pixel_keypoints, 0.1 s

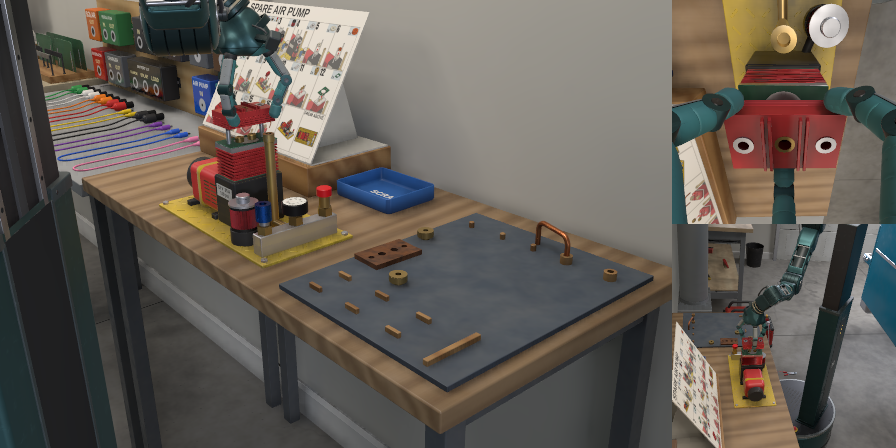R -144 -185 1196, 3 93 37, -99 7 -11, 71, tips 0 -43 153, 37 21 153, -39 22 153. Base. Camera 468, -3 -93 -38

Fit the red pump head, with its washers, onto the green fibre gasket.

R407222501435332501388336502t500502500i497498500m511493498 B500500500
